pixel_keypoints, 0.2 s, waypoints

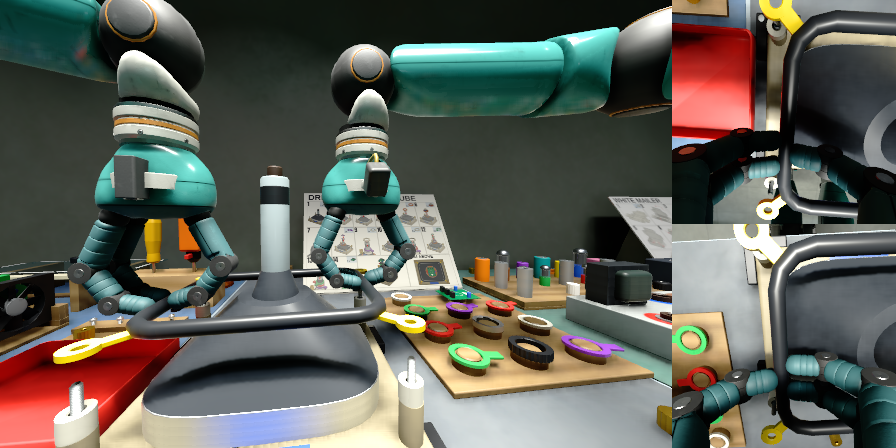R 29 75 267, 0 100 4, -99 0 -12, 5, tips 0 -13 129, 12 9 130, -12 9 130. L -159 81 209, -1 100 5, 99 0 12, 5, tips 0 13 129, 12 -10 130, -12 -10 130. Base. Head -7 2. Camera 196, 0 -100 -4

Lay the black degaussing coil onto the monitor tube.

R525457486532610490515610492t500509495i500492496m500492496 L323453476339649482315651484t500492495i500507496m500507496 B500500500 E500500
